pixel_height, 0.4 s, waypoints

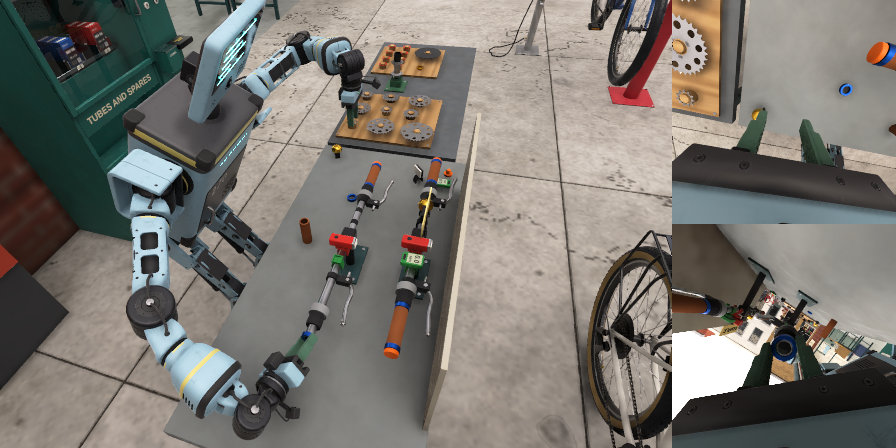R -123 856 445, 47 18 86, -68 70 22, 33. L 13 766 1264, 0 100 -1, -29 -1 -96, 46. Base. Camera 987, -5 72 69, 100 6 0

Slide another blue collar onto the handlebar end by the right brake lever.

R310327132500500500490 L352118221 B500500500
